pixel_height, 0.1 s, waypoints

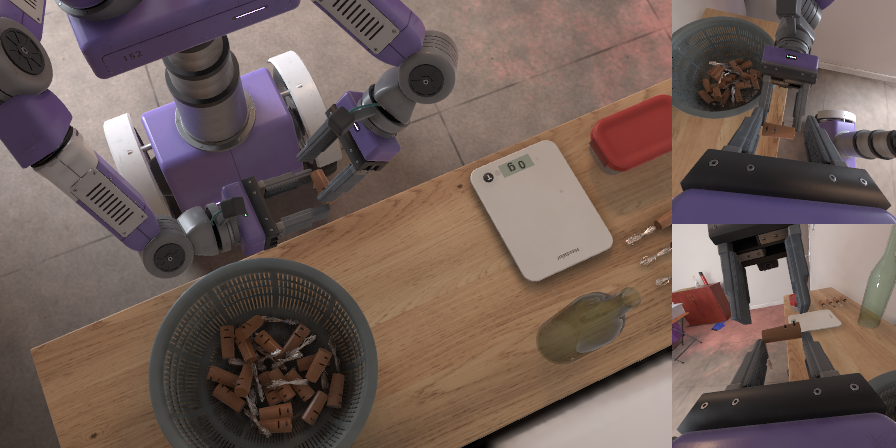R -25 977 394, 90 17 41, 42 -2 -91, 49. L -14 924 404, -60 74 -31, -43 3 90, 58. Camera 1168, 1 94 34, 100 -1 0

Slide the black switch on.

R311194191500500500490 L317168244515499474500
